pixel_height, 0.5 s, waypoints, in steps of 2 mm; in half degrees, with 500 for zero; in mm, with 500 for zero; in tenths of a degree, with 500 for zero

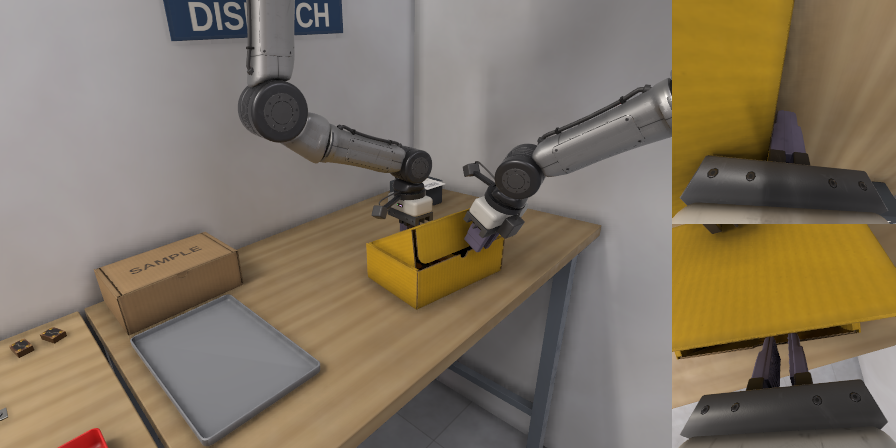R 256 366 740, -24 89 38, 85 0 53, 14. L 144 419 877, 1 100 -1, -53 1 85, 0. Base. Camera 1321, -3 39 92, 100 6 0

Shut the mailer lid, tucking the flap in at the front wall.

R479238478499500500500 L408243443501500501500 B500500500
